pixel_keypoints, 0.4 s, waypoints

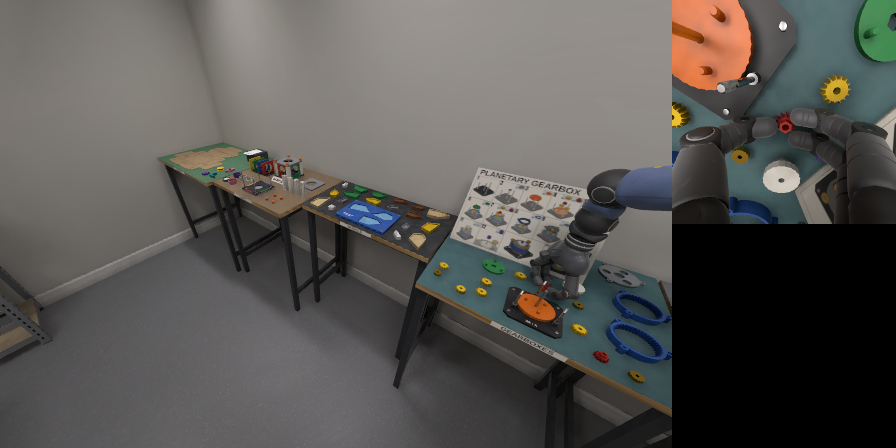R 672 207 767, 0 83 56, 6 -55 83, 14, tips 0 -19 159, 15 17 160, -15 17 160. Base. Camera 615, -1 -83 -56

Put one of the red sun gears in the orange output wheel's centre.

R728551496710597504706590489t500503498i500498499m500498499 B500501501
